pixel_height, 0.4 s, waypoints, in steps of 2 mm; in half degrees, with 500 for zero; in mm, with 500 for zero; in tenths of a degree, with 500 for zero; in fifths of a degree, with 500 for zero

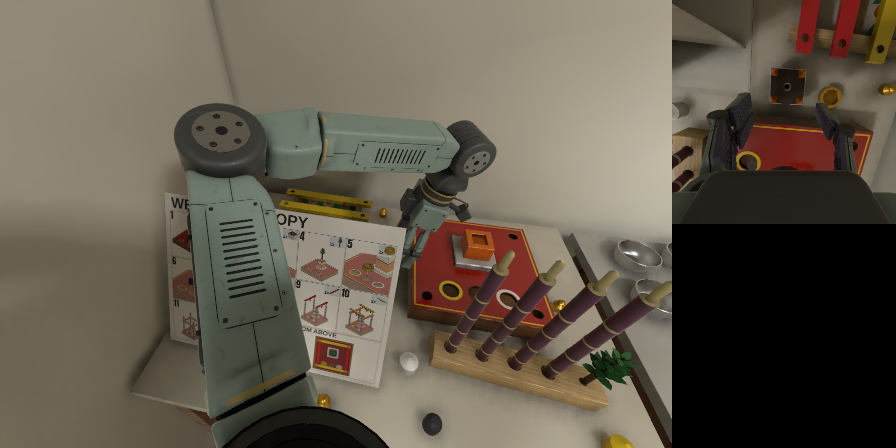R 141 477 427, -27 96 4, 11 -1 99, 80. Base. Head -14 44. Camera 1345, 0 70 72, 100 0 0

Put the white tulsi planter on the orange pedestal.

R394246429500500502500 B500500500
